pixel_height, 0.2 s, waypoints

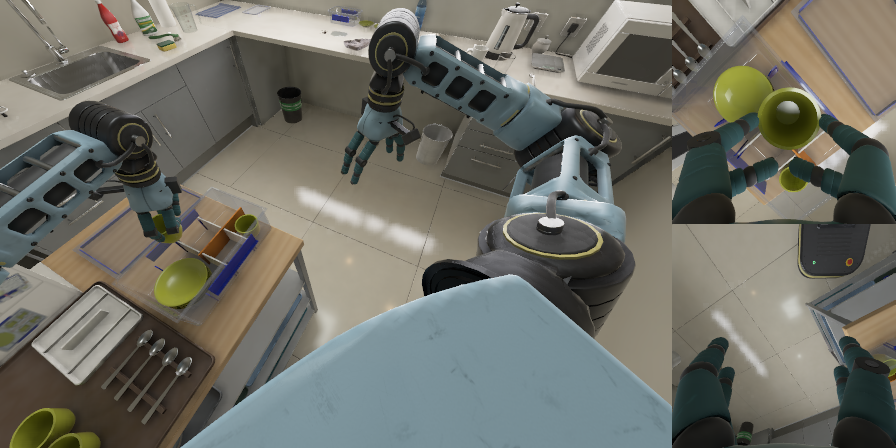R 85 347 399, 0 100 0, -83 0 -55, 112, tips 19 -66 131, 19 66 131, -19 66 131, -19 -66 131. L -369 415 277, -19 98 -9, -38 1 93, 58, tips 18 42 131, 19 -32 132, -19 -13 105, -19 13 106. Base. Camera 578, 0 83 55, 100 0 0

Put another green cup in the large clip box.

R372162230500500500500r500500500 L185210161502499500485t500492500i500513497m500500501r500500501 B500500500
